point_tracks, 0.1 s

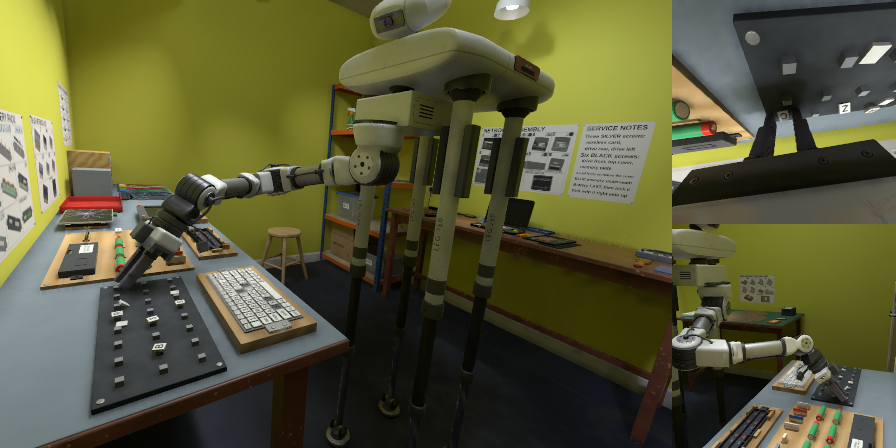R -420 112 605, -50 82 -29, 71 21 -67, 24. Base. Camera 284, 8 -98 -21
0: (164.0, 229.6, 0.639)
1: (121.3, 275.7, 0.620)
2: (126.7, 282.9, 0.590)
base: (0.000, 0.000, 0.000)

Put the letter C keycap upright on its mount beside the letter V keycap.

0: (163.9, 229.4, 0.639)
1: (121.2, 275.6, 0.620)
2: (126.8, 282.8, 0.591)
